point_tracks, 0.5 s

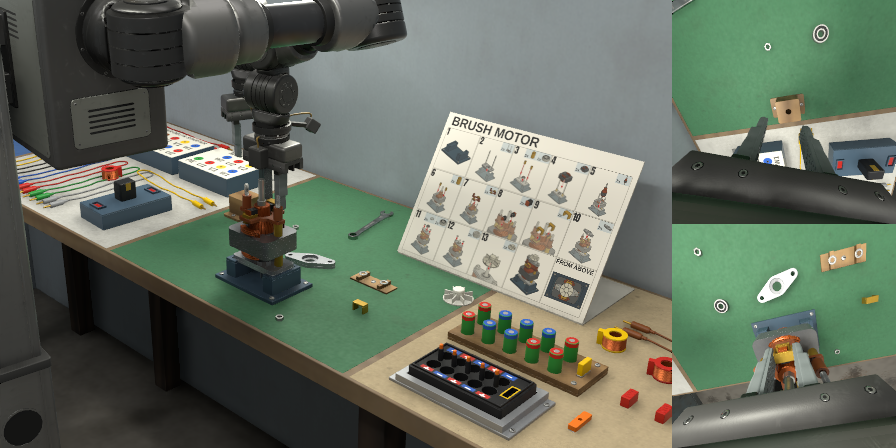R -115 -41 1710, 0 92 40, 73 28 -63, 25. L -183 -161 1990, -1 92 40, -92 16 -37, 45. Base. Camera 1678, 1 -92 -40
0: (271.2, 138.4, 1.662)
1: (264.4, 197.3, 1.724)
2: (281.1, 203.7, 1.696)
10: (247.8, 93.5, 1.942)
11: (235.1, 149.9, 1.978)
12: (263.9, 146.1, 2.002)
base: (0.000, 0.000, 0.000)

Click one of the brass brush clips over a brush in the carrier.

0: (271.9, 142.8, 1.666)
1: (267.1, 202.0, 1.725)
2: (280.0, 207.1, 1.704)
10: (248.3, 93.6, 1.943)
11: (235.7, 150.0, 1.979)
12: (264.4, 146.2, 2.003)
